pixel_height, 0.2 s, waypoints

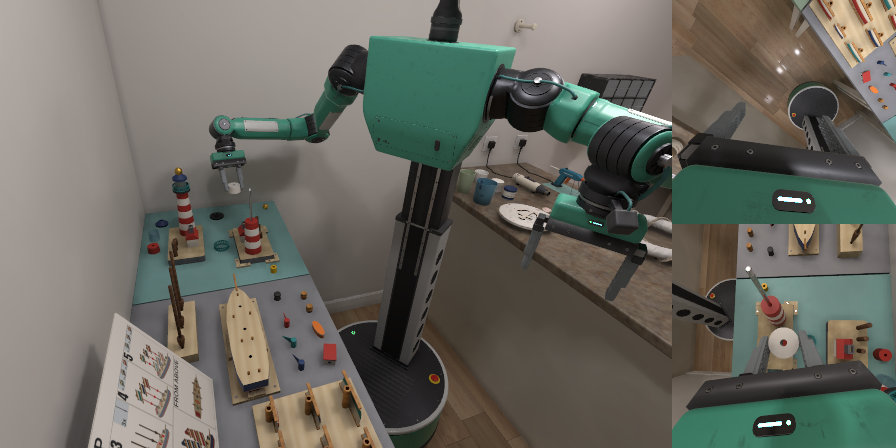R -318 541 1147, 26 85 -46, -86 -1 -51, 42. L 393 331 453, 0 100 0, -82 0 57, 110. Base. Camera 782, 4 50 86, 100 -7 0

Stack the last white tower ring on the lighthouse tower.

R240178289499504499493 L567274451500500500500 B500500500
